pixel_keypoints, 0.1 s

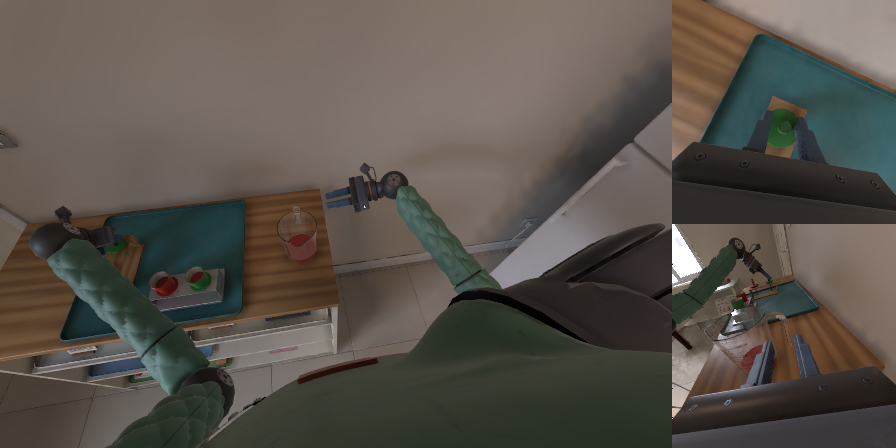R -20 -76 889, -97 21 15, -9 -81 59, 28. L -689 50 846, -19 5 98, 94 -28 20, 32. Base. Camera 825, 0 -58 -82

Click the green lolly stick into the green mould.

R529451500 L249523500 B500500500
